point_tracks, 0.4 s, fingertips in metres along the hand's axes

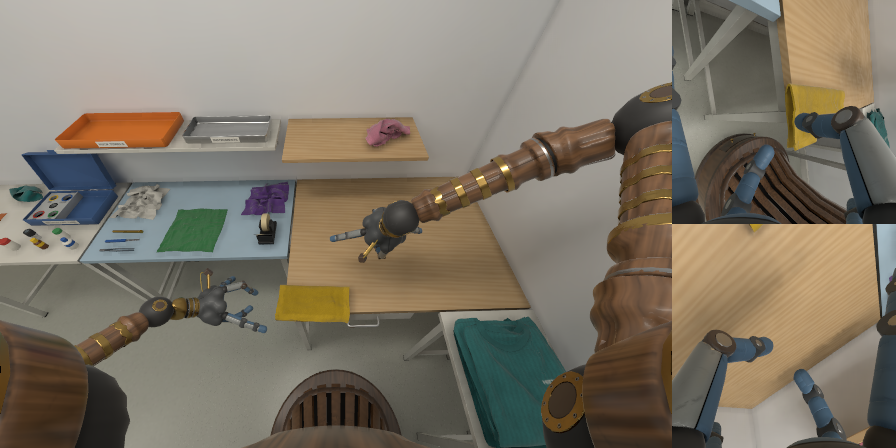R 134 39 843, -5 19 98, -10 -98 18, 45, tips 0 -32 179, 145 0 158, 0 33 179, -146 0 157. L -309 279 899, 70 11 71, 36 -91 -21, 45, tips 0 32 179, 146 0 157, 0 -32 179, -146 0 157. Base. Head 0 52. Camera 1729, 0 -61 -79
0: (383.0, 228.7, 0.725)
1: (375.8, 244.0, 0.837)
2: (373.3, 225.0, 0.849)
3 thumb: (0.000, -0.032, 0.179)
4 index: (0.145, 0.000, 0.158)
5 middle: (0.000, 0.033, 0.179)
6 ring: (-0.146, 0.000, 0.157)
10: (215.4, 303.8, 0.814)
11: (252.4, 292.2, 0.892)
12: (247.3, 307.3, 0.906)
13 thumb: (0.000, 0.032, 0.179)
14 index: (0.146, 0.000, 0.157)
15 middle: (0.000, -0.032, 0.179)
16 ring: (-0.146, 0.000, 0.157)
base: (0.000, 0.000, 0.000)
head: (-0.001, 0.909)

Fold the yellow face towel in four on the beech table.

0: (387.8, 198.8, 0.711)
1: (379.9, 218.8, 0.822)
2: (377.8, 200.0, 0.835)
3 thumb: (0.000, -0.033, 0.179)
4 index: (0.146, 0.000, 0.158)
10: (216.2, 301.1, 0.832)
11: (253.9, 291.9, 0.897)
12: (248.4, 305.6, 0.919)
13 thumb: (0.000, 0.033, 0.179)
14 index: (0.146, 0.000, 0.158)
15 middle: (0.000, -0.033, 0.179)
16 ring: (-0.145, 0.000, 0.158)
head: (0.000, 0.909)
